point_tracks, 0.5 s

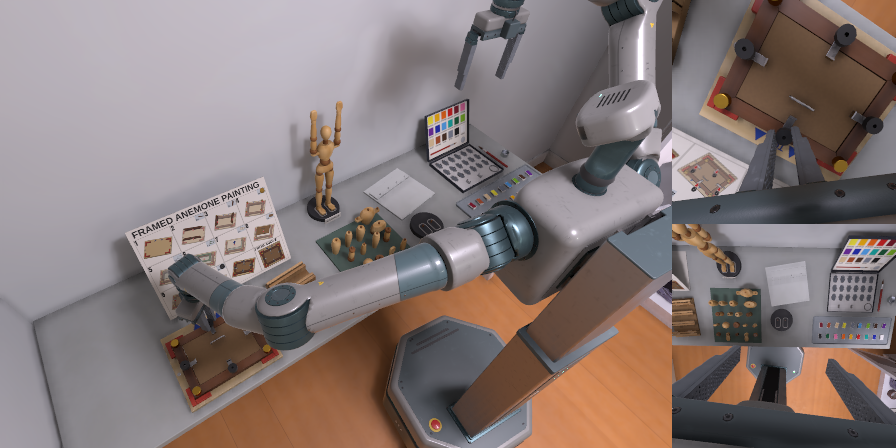R 377 -379 1044, -4 65 76, 89 -32 33, 128. L -367 283 1156, -5 65 76, -29 72 -63, 23. Base. Camera 1132, 5 -65 -76
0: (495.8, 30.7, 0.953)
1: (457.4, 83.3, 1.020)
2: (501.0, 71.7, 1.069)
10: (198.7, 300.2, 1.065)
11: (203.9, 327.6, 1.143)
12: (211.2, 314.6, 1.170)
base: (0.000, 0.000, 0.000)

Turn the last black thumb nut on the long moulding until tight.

0: (495.8, 30.7, 0.953)
1: (457.4, 83.4, 1.020)
2: (501.0, 71.7, 1.069)
10: (198.6, 300.2, 1.065)
11: (203.1, 329.3, 1.140)
12: (211.8, 313.2, 1.173)
